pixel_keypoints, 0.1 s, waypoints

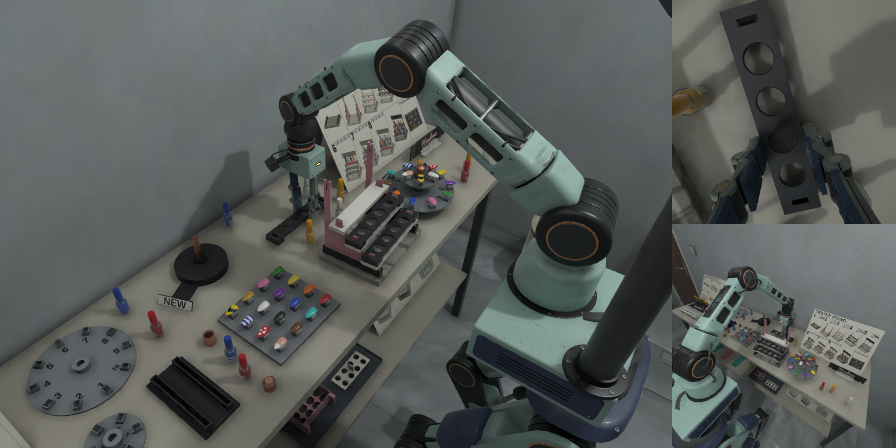R -78 -39 1222, 0 76 65, -79 -39 47, 38. Base. Camera 796, 0 -76 -65

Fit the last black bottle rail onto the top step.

R466406489476473491461461489 B500500500
